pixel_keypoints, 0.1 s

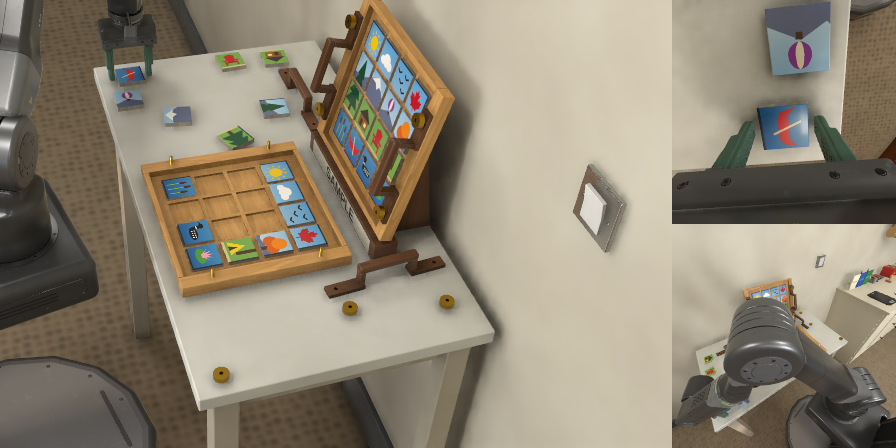R -434 -321 2061, -8 74 67, -94 17 -31, 66. Base. Camera 2019, 8 -74 -67

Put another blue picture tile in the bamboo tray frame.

R291197500310269499280274502 B500500500
